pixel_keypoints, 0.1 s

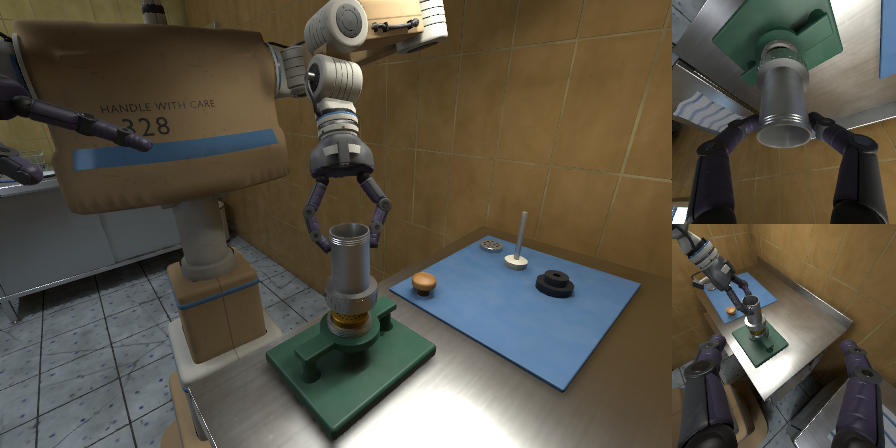R -231 -67 305, 89 43 16, -2 37 -93, 126, tips 0 -74 146, 0 74 147. L 19 23 456, 10 99 -9, 99 -9 10, 49, tips 0 33 146, 0 -33 146. Base. Camera 414, -4 -92 -38

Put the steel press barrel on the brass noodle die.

R131300501302377501186418501 L501413504528533502490538505t500482495i500526492
